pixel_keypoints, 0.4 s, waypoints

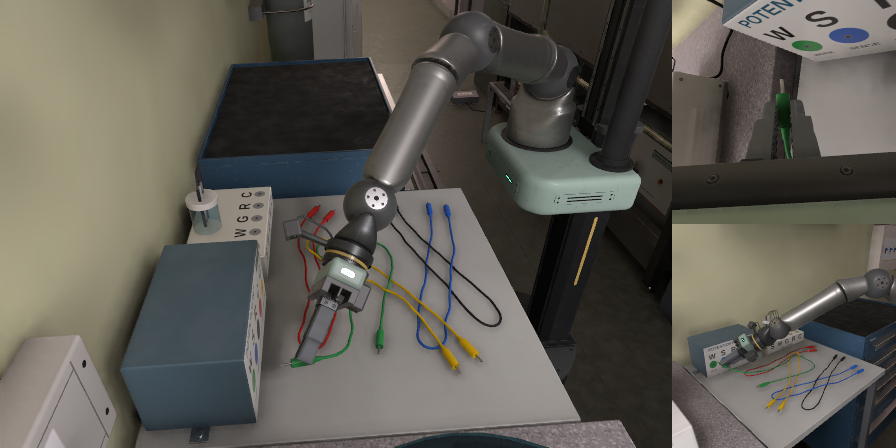R -39 167 649, -39 87 -31, -21 24 95, 11. Camera 587, -3 -82 -57

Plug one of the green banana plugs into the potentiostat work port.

R503593504459712519461711504
